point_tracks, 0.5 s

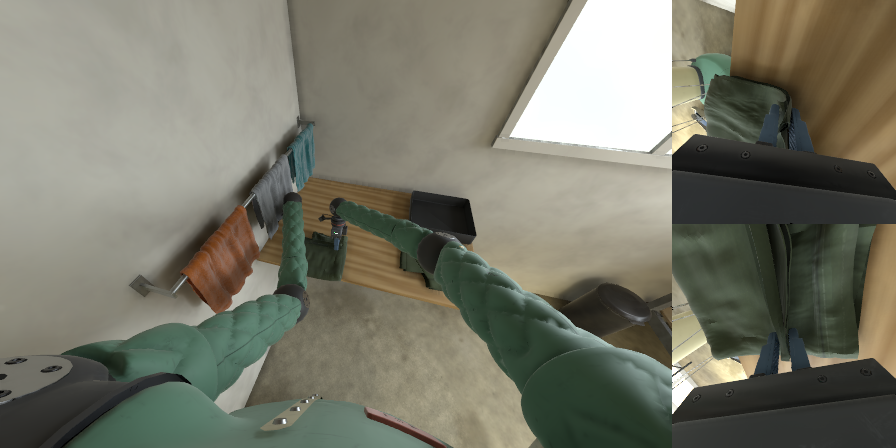R 3 109 1099, -6 88 47, 17 -46 87, 15. L -210 81 1123, -5 88 47, 16 -46 88, 15. Base. Head 9 46. Camera 1692, 0 -69 -72
0: (337.1, 223.7, 1.043)
1: (335.0, 247.2, 1.084)
2: (336.2, 243.3, 1.115)
10: (292.4, 217.8, 1.067)
11: (294.3, 237.4, 1.138)
12: (292.0, 241.0, 1.108)
base: (0.000, 0.000, 0.000)
head: (0.152, 0.798)

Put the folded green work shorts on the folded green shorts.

0: (337.6, 221.9, 1.047)
1: (335.6, 245.5, 1.089)
2: (337.3, 239.6, 1.131)
10: (292.9, 216.3, 1.071)
11: (295.9, 234.0, 1.155)
12: (292.7, 239.6, 1.113)
head: (0.151, 0.800)
